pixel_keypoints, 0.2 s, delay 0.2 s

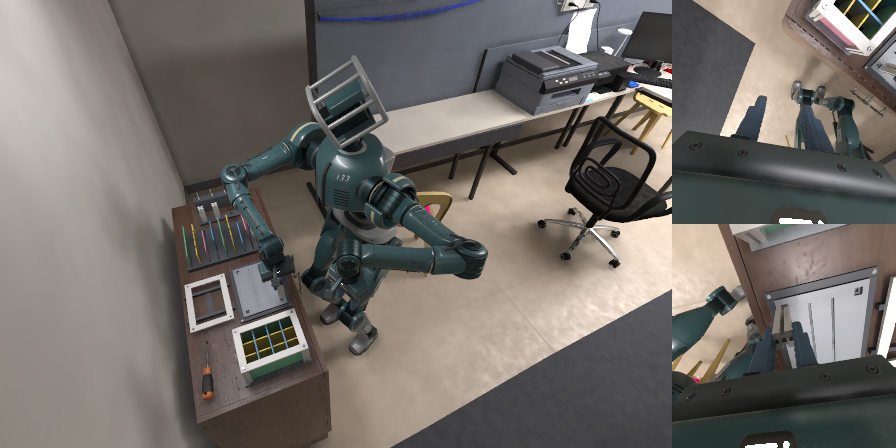R -200 215 1266, 0 69 72, -93 27 -26, 22. L 33 219 1034, 0 69 72, -67 -54 52, 44. Base. Camera 1975, -1 -69 -72

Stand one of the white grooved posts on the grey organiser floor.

R439560506446590503440593508 L511575500503601500518622500 B500500500
